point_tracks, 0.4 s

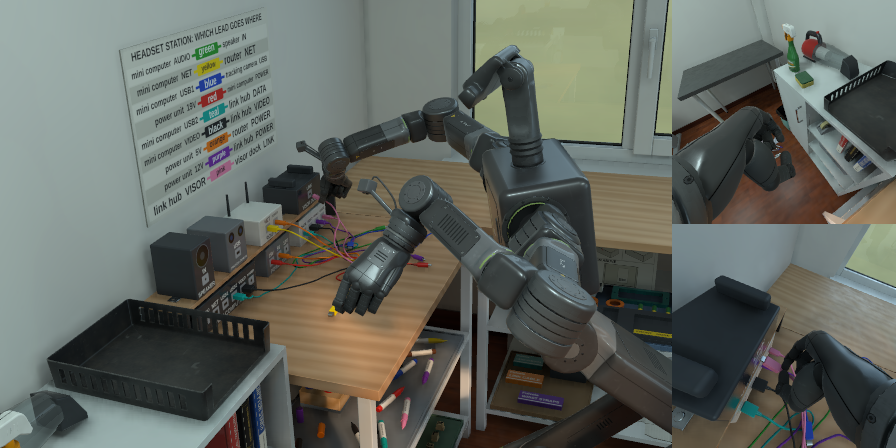R -34 -60 2251, -29 84 47, 39 -34 85, 0, tips 17 39 107, 19 53 109, 7 46 62, -10 43 55, -22 42 51. L 22 141 1334, -29 77 57, 56 -34 75, 7, tips 17 -31 107, 18 -62 108, 6 -43 74, -10 -40 66, -22 -39 60. Base. Camera 907, -6 -92 -38
0: (335.3, 165.4, 2.195)
1: (321.7, 203.0, 2.242)
2: (324.5, 200.8, 2.259)
3: (0.017, 0.039, 0.107)
4: (0.019, 0.053, 0.109)
5: (0.007, 0.046, 0.062)
6: (-0.010, 0.043, 0.055)
7: (-0.022, 0.042, 0.051)
10: (370.1, 253.4, 1.266)
11: (352.3, 303.1, 1.344)
12: (343.6, 309.7, 1.324)
13: (0.017, -0.031, 0.107)
14: (0.018, -0.062, 0.108)
15: (0.006, -0.043, 0.074)
16: (-0.010, -0.040, 0.066)
17: (-0.022, -0.039, 0.060)
base: (0.000, 0.000, 0.000)

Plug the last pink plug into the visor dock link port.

0: (332.1, 164.2, 2.193)
1: (321.4, 202.7, 2.241)
2: (324.5, 200.4, 2.258)
3: (0.020, 0.055, 0.097)
4: (0.023, 0.037, 0.098)
5: (0.007, 0.046, 0.061)
7: (-0.022, 0.042, 0.050)
10: (369.8, 253.7, 1.266)
11: (352.0, 303.3, 1.344)
12: (343.4, 309.9, 1.324)
14: (0.017, -0.063, 0.107)
15: (0.006, -0.044, 0.074)
16: (-0.010, -0.040, 0.067)
